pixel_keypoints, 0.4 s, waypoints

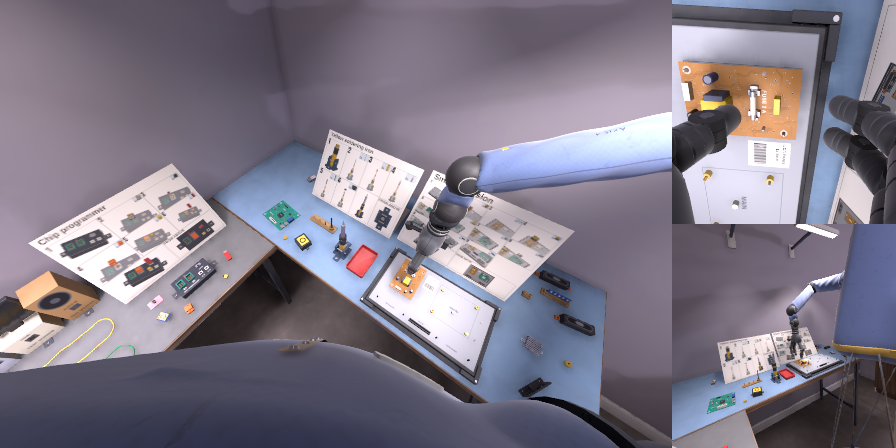R 283 124 775, -2 62 79, 61 -62 50, 74, tips 0 -49 176, 15 47 178, -15 47 178. Base. Head 14 54. Camera 1574, 0 -58 -81

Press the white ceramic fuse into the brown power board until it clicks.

R593521499575565501588533503t500500500i500500500m500501500 B500500500
